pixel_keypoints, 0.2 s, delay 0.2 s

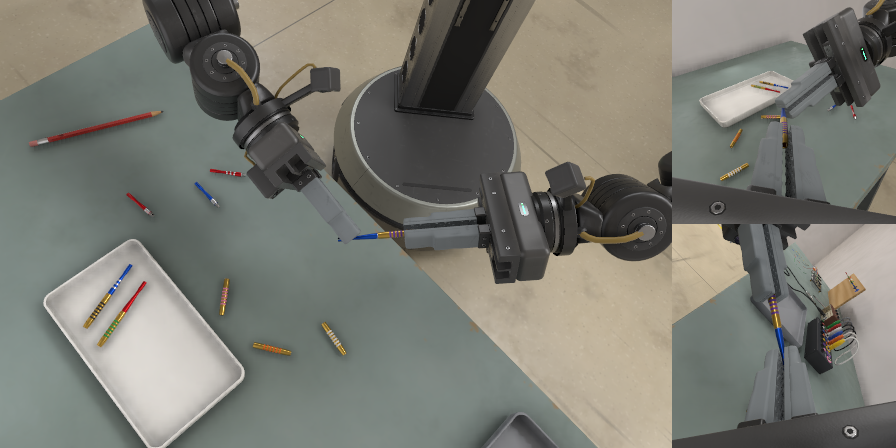R 11 6 563, 62 78 -4, -11 4 -99, 3. L 83 9 556, -99 8 11, 1 -76 64, 5. Camera 636, 11 -42 -90

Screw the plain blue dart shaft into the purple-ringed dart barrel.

R436375456511504491509511500 L696498499578512503578509496
